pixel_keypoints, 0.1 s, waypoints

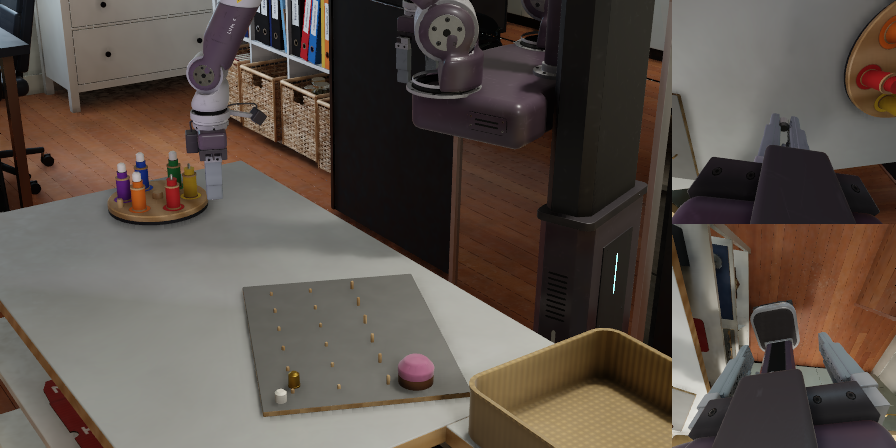R 175 -324 2199, 1 92 40, 62 -32 71, 94. L -222 -62 1891, 1 92 39, -17 -38 91, 15. Base. Camera 789, -1 -92 -39

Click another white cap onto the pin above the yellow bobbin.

R582188500565281500595264500 L370346513374435510374441517 B500500500
